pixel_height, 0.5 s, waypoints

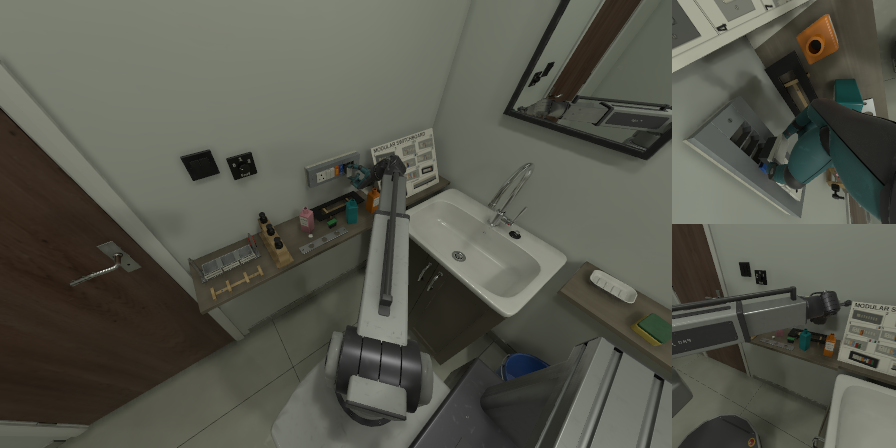R 63 563 856, -81 -1 59, -1 100 0, 20, tips 15 17 122, 14 72 123, 7 32 70, -8 28 65, -17 31 56. Base. Camera 770, 0 72 69, 100 0 0

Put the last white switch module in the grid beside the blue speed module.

R348171207501502503485t501521495i504479496m500499501r500500499l500500501 B500500500
